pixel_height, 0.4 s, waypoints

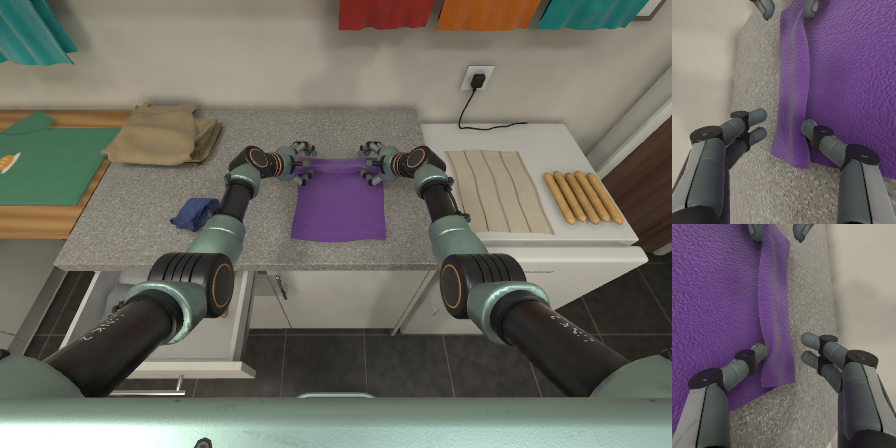R 84 630 633, -50 59 64, 0 -73 68, 38, tips 0 -28 145, 12 27 147, -12 27 147. L -76 630 633, 51 59 63, 0 74 -68, 38, tips 0 28 145, 12 -27 147, -12 -27 146. Base. Head 0 56. Camera 829, 0 83 55, 100 0 0

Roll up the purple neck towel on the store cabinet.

R368189231447503495500t500500500i500500500m500500500 L306188232447497505501t500500500i500500500m500499500
